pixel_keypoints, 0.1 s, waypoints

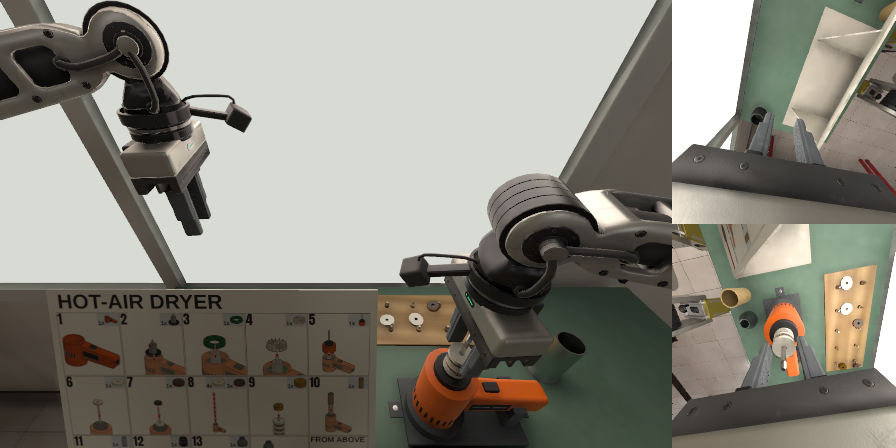R 164 163 348, 0 80 60, -5 -60 80, 35. L -198 -8 385, 0 80 61, 8 60 -79, 28. Base. Head 9 37. Camera 1358, 0 -80 -61

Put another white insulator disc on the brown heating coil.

R659598500636723495616656505 L329367497356507499367477499 B500500500
